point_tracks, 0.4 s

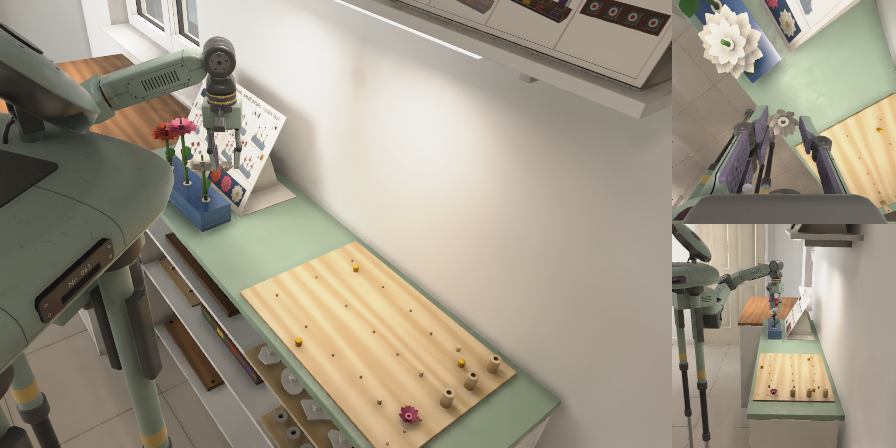R -259 -150 1263, -7 80 59, 100 1 9, 37. Base. Camera 878, 7 -80 -59
0: (221.8, 111.9, 1.192)
1: (212.5, 158.9, 1.260)
2: (237.2, 159.5, 1.265)
base: (0.000, 0.000, 0.000)

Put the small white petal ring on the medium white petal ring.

0: (200.1, 92.4, 1.239)
1: (192.7, 138.4, 1.308)
2: (215.2, 139.4, 1.312)
